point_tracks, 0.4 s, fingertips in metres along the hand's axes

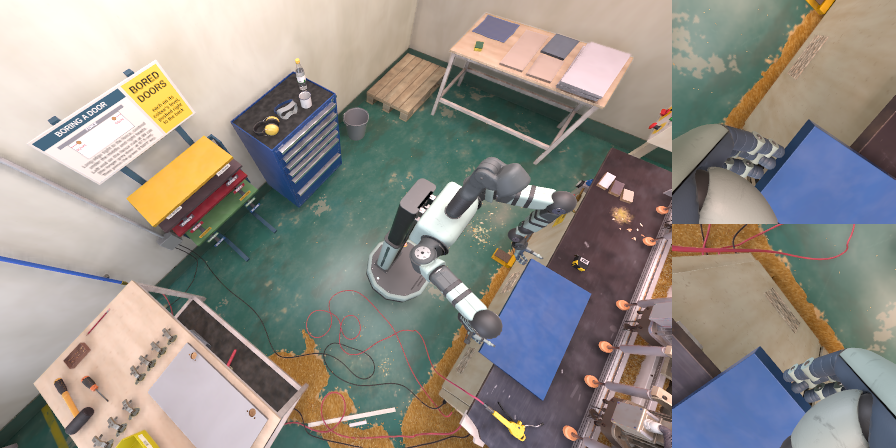R 703 560 1127, 77 61 -15, -4 29 96, 81, tips 13 -11 103, 18 89 104, 4 89 105, -11 90 102. L 1037 186 1265, 75 63 -17, 4 -30 -95, 81, tips 12 11 103, 18 -89 104, 3 -89 105, -11 -90 102. Base. Camera 1390, -8 -40 -91
0: (462.8, 324.9, 1.145)
1: (491.8, 344.3, 1.079)
2: (478.2, 340.4, 1.175)
3 thumb: (0.013, -0.011, 0.103)
4 index: (0.018, 0.089, 0.104)
5 middle: (0.004, 0.089, 0.105)
6 ring: (-0.011, 0.090, 0.102)
10: (511.8, 243.5, 1.285)
11: (540.0, 256.7, 1.217)
12: (524.2, 259.7, 1.313)
13 thumb: (0.012, 0.011, 0.103)
14 index: (0.018, -0.089, 0.104)
15 middle: (0.003, -0.089, 0.105)
16 ring: (-0.011, -0.090, 0.102)
base: (0.000, 0.000, 0.000)

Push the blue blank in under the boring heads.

0: (468.2, 328.6, 1.141)
1: (496.0, 348.7, 1.089)
2: (479.7, 342.6, 1.187)
3 thumb: (0.013, -0.011, 0.104)
4 index: (0.017, 0.088, 0.105)
10: (516.5, 247.4, 1.279)
11: (543.2, 261.8, 1.228)
12: (525.3, 262.6, 1.325)
